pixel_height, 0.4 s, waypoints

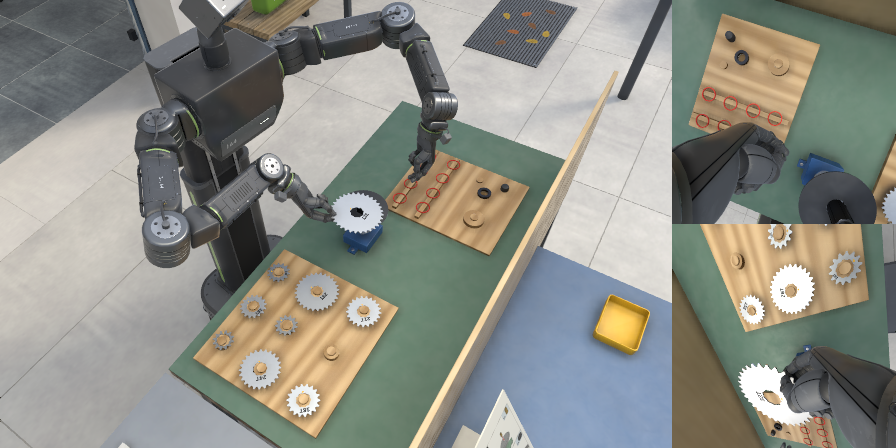R -42 1030 875, 99 8 -6, -9 99 -7, 0, tips 18 55 92, 17 65 106, 3 65 106, -8 27 57, -17 28 51. L 149 1061 1016, -71 57 -41, -50 -82 -28, 0, tips 20 -62 87, 18 -69 106, 3 -70 105, -8 -27 57, -17 -29 51. Base. Camera 1259, -3 78 63, 100 4 0

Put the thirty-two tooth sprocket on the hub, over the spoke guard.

R343190216501500499500t500504497i501492499m500496500r500500501l501500500 L408173198500500500501t501499500i500501500m500500500r500500500l500500500
